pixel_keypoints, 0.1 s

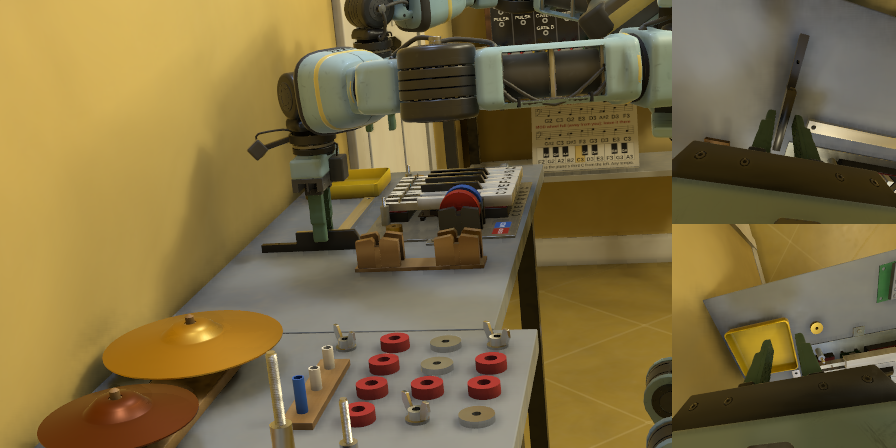R 81 -182 2040, 11 96 26, 96 -4 -26, 32. L -19 10 1680, 11 96 26, 24 -28 93, 24. Base. Camera 468, -11 -96 -26

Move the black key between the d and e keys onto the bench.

R537252500530351500557348500 L478385499489495499482507499
